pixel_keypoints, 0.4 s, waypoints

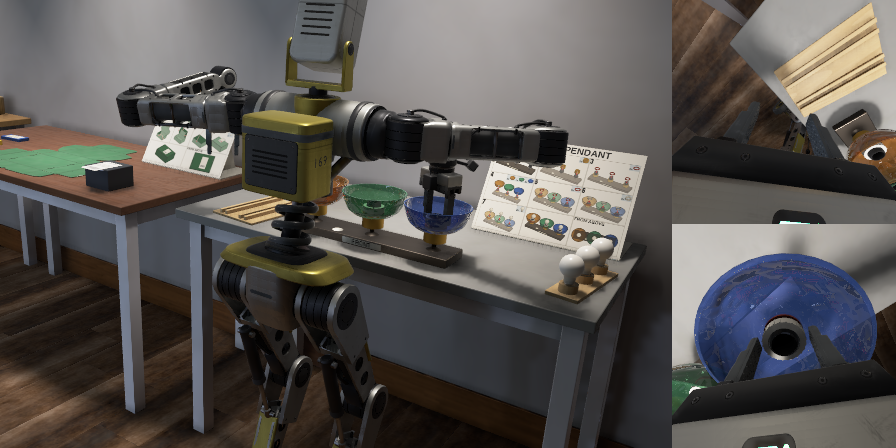R 257 -18 1695, -5 95 30, 51 29 -81, 66. L -329 -214 1934, -5 95 30, 100 3 8, 66. Base. Camera 599, 5 -95 -30

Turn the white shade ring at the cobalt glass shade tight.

R604420500586484487613491513 L387327500
